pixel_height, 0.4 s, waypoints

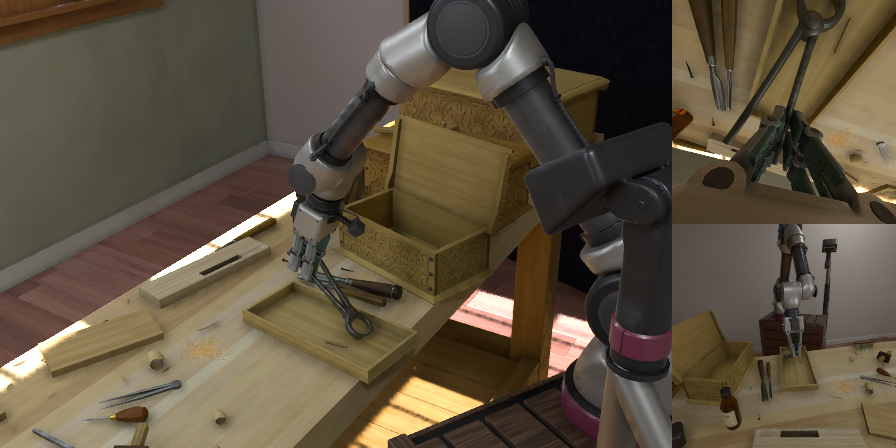R -90 705 1262, -30 94 19, -54 0 -84, 9. Camera 831, -2 44 90, 100 4 0

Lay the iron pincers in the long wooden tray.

R296292060485500478491
